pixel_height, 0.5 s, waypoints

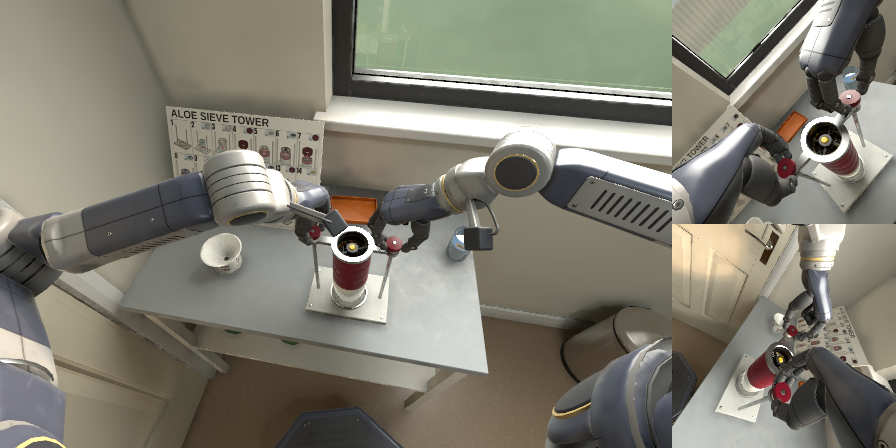R 106 438 300, 0 100 0, -94 0 34, 23, tips 15 29 124, 23 66 125, 6 68 125, -10 40 61, -21 40 54. L -43 438 328, 0 100 0, -42 0 -91, 22, tips 16 -29 124, 23 -65 125, 6 -66 125, -10 -40 61, -21 -39 55. Base. Head -5 52. Camera 683, 0 79 62, 100 0 0

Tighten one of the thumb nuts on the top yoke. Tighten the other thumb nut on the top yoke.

R394242244500529500481t506545474i497476491m498475488r500502496l499502496 L311230244500529500483t505456477i497522492m499523490r500499497l500499497 B500500500
